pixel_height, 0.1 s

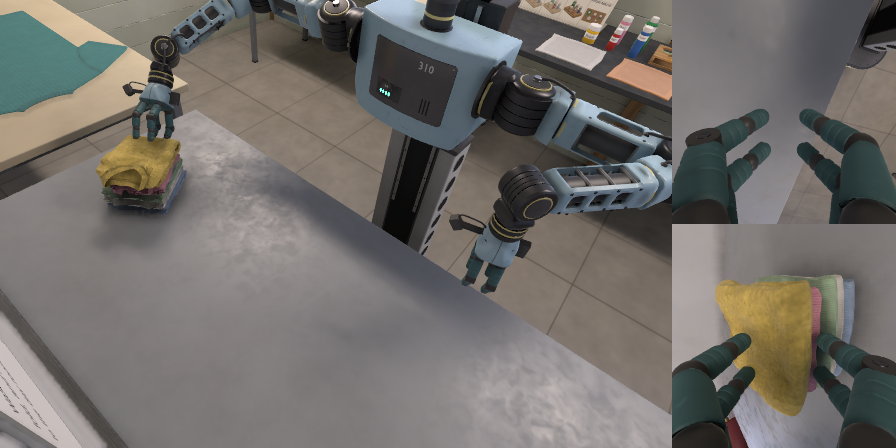R -411 672 862, -10 66 -74, 9 75 66, 59, tips 19 -38 131, 19 37 131, -19 38 131, -19 -37 131. L 331 637 462, 0 100 0, 42 1 91, 27, tips 19 22 131, 19 -21 131, -19 -21 131, -19 21 131. Base. Camera 787, 6 74 67, 100 -9 0

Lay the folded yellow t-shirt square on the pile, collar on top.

R150137117501500500499t500500500i500500500m500500500r500501500 L477275151500500500501t500501500i500500500m500499500r500501499
